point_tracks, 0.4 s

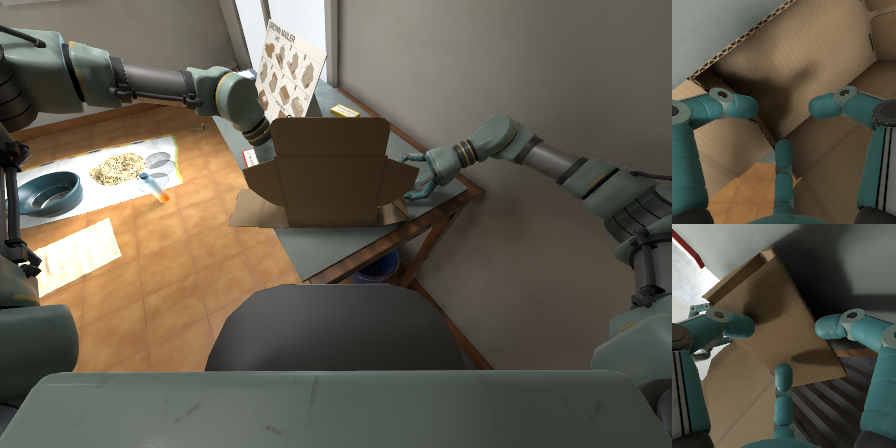R 164 -97 593, -81 39 43, 31 92 -25, 56, tips 0 -36 135, 33 19 134, -29 17 134. L -89 -100 574, 42 54 73, 91 -22 -35, 48, tips 0 32 132, 28 -17 133, -28 -16 133. Base. Head 0 54. Camera 496, 0 -59 -81
0: (443.4, 163.4, 0.541)
1: (391.7, 174.0, 0.602)
2: (402.6, 199.1, 0.583)
3: (0.000, -0.036, 0.135)
4: (0.033, 0.019, 0.134)
5: (-0.029, 0.017, 0.134)
10: (270.9, 147.3, 0.486)
11: (311.9, 180.3, 0.562)
12: (289.0, 187.8, 0.586)
13: (0.000, 0.032, 0.132)
14: (0.028, -0.017, 0.133)
15: (-0.028, -0.016, 0.133)
base: (0.000, 0.000, 0.000)
head: (-0.003, 0.937)

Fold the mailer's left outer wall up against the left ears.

0: (434.0, 152.3, 0.521)
1: (380.9, 163.5, 0.575)
2: (390.7, 187.9, 0.555)
3: (0.000, -0.035, 0.136)
4: (0.027, 0.017, 0.136)
5: (-0.030, 0.018, 0.136)
10: (270.5, 149.4, 0.491)
11: (311.6, 181.6, 0.566)
12: (288.9, 189.4, 0.591)
14: (0.026, -0.018, 0.133)
15: (-0.029, -0.018, 0.133)
head: (-0.006, 0.936)
